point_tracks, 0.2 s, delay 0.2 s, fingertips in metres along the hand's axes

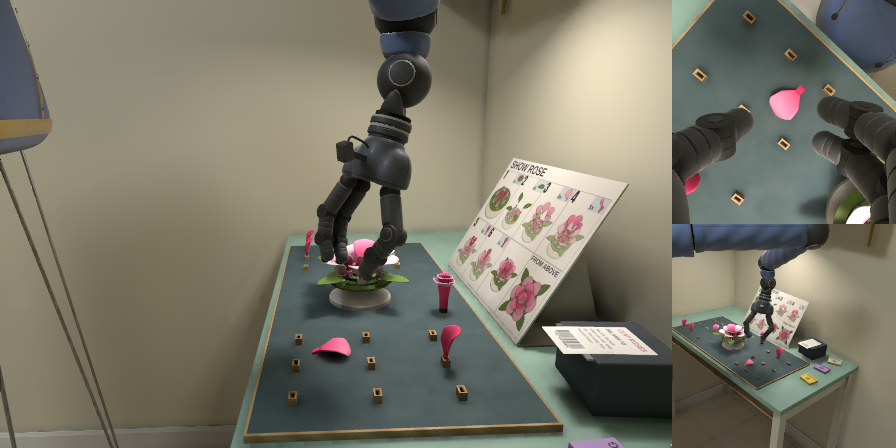R 23 48 673, -28 96 9, -63 -26 74, 48, tips 0 -36 176, 15 35 178, -15 35 178. Base. Camera 1174, -2 -97 -23
0: (374.1, 176.8, 0.662)
1: (366.2, 263.0, 0.648)
2: (336.0, 248.7, 0.698)
3 thumb: (0.000, -0.036, 0.176)
4 index: (0.015, 0.035, 0.178)
5 middle: (-0.015, 0.035, 0.178)
base: (0.000, 0.000, 0.000)

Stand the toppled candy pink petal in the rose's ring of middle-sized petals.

0: (398.0, 209.9, 0.648)
1: (359.2, 289.2, 0.647)
2: (351.7, 268.0, 0.709)
base: (0.000, 0.000, 0.001)
